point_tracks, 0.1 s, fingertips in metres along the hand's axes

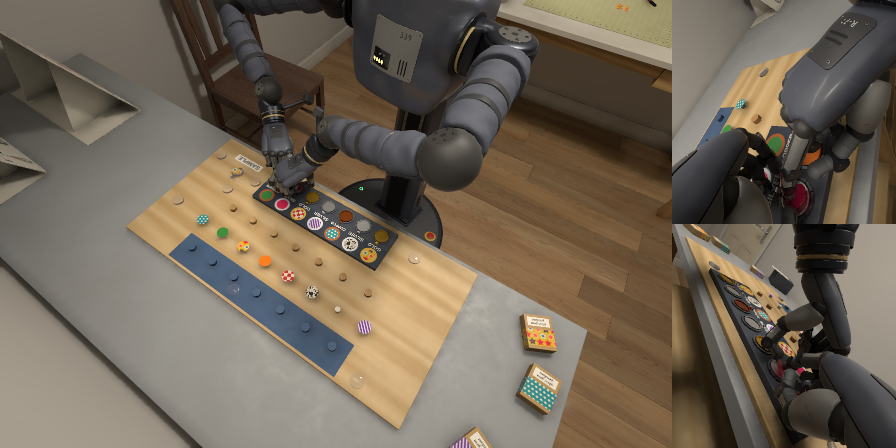R -131 -137 977, 6 80 60, 18 58 -79, 0, tips 33 78 94, 29 110 122, 5 41 64, -10 37 58, -22 37 55. L -112 -91 933, -1 55 84, 98 -15 11, 21, tips 16 -21 106, 17 -71 108, 6 -43 74, -10 -40 66, -21 -39 59. Base. Camera 1582, 1 -54 -84
0: (280.4, 131.8, 0.905)
1: (286.9, 171.6, 0.985)
2: (287.4, 175.0, 0.969)
3 thumb: (0.033, 0.078, 0.094)
4 index: (0.029, 0.110, 0.122)
5 middle: (0.005, 0.041, 0.064)
6 ring: (-0.010, 0.037, 0.058)
7 little: (-0.022, 0.037, 0.055)
10: (287.8, 156.3, 0.832)
11: (300.3, 187.4, 0.935)
12: (284.5, 189.5, 0.931)
13 thumb: (0.016, -0.021, 0.106)
14 index: (0.017, -0.071, 0.108)
15 middle: (0.006, -0.043, 0.074)
16 ring: (-0.010, -0.040, 0.066)
17 little: (-0.021, -0.039, 0.059)
base: (0.000, 0.000, 0.000)

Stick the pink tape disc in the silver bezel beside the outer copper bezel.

0: (279.1, 132.0, 0.905)
1: (285.8, 171.8, 0.985)
2: (286.3, 175.3, 0.969)
5 middle: (0.005, 0.040, 0.065)
6 ring: (-0.009, 0.037, 0.059)
7 little: (-0.021, 0.037, 0.055)
10: (287.2, 156.6, 0.832)
11: (299.8, 187.7, 0.935)
12: (283.9, 189.9, 0.930)
16 ring: (-0.010, -0.040, 0.065)
